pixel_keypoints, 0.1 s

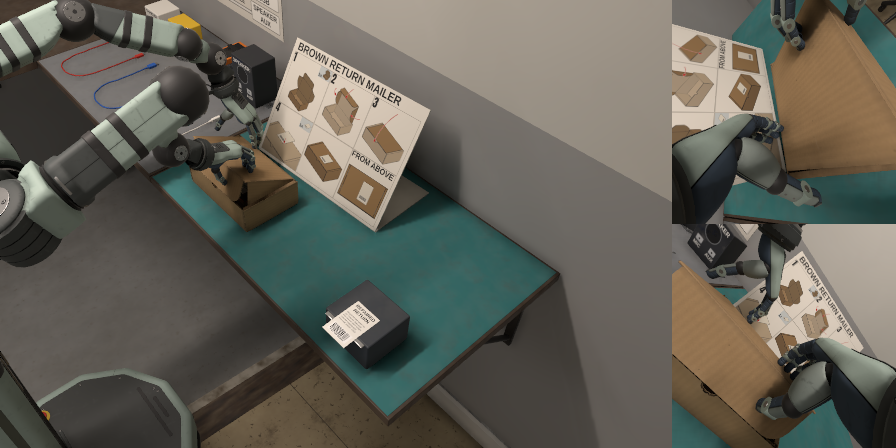R -223 -117 1354, 20 55 81, 73 -64 26, 49, tips 12 6 104, 18 67 106, 3 68 105, -11 64 102. L -242 -215 1482, -26 60 76, -91 -42 2, 81, tips 13 10 103, 18 -90 103, 3 -90 105, -11 -90 102. Base. Camera 1868, 1 -70 -72

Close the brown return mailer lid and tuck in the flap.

R380368504391432506409409502t501506500i500499500m500500500r500500500 L408315502382357501418382502t500500500i502502501m501500500r500500500 B500500500
